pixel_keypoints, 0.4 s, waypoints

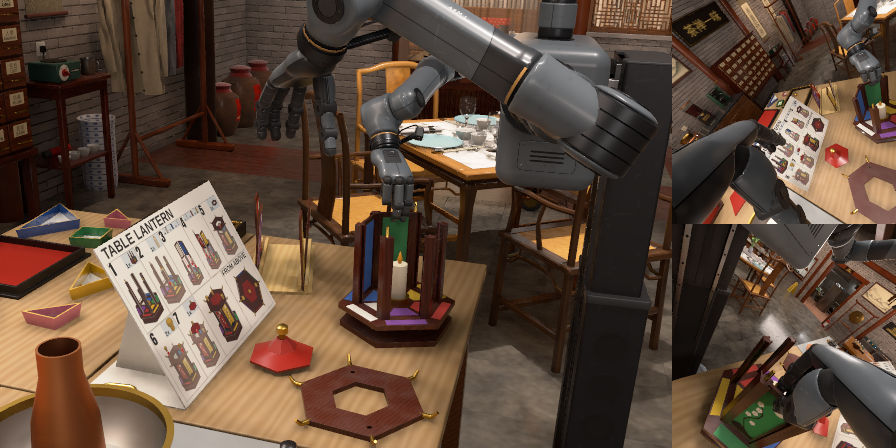R 129 -21 1556, -2 97 25, 21 25 -95, 0, tips 17 38 123, 24 53 124, 6 51 124, -13 42 57. L -43 -120 1050, -2 95 33, 59 28 -76, 96, tips 17 13 122, 29 -105 124, 6 -107 124, -18 -107 121. Base. Camera 712, 3 -94 -33

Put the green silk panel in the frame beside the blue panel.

R563393498560477500563481497t500499500i500502500m500502500r500499500 L469240500t500500500i500499500m500501501r500500500 B500500500
